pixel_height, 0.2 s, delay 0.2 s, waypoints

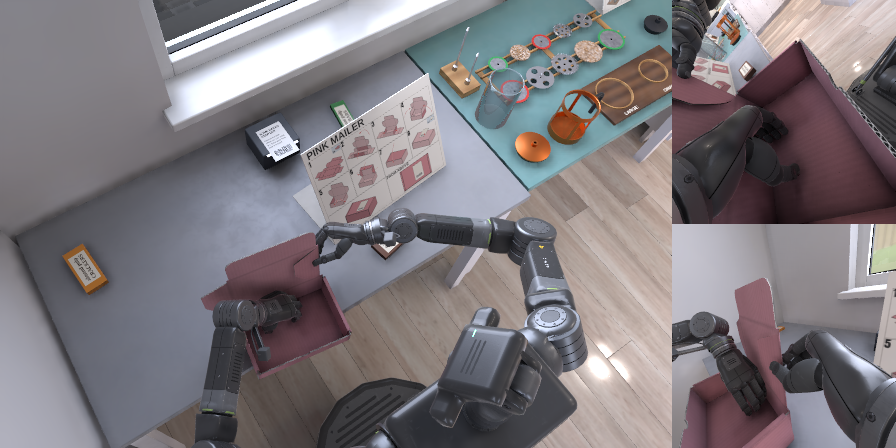R 13 1277 535, -59 56 -58, -80 -32 51, 0, tips 32 49 119, 20 58 126, 4 47 121, -12 47 119, -28 52 109. L -71 1409 420, -2 100 1, -86 -1 -51, 50, tips 15 -14 124, 21 -79 125, 3 -80 125, -13 -80 121, -27 -82 109. Base. Camera 1428, 4 89 45, 100 -5 0

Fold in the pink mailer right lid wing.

R315262159485509495500t500499500i500501500m500502500r500501501l500502500 L281323015500500500501t500501500i500500500m501500500r501500500l499500501 B500500500
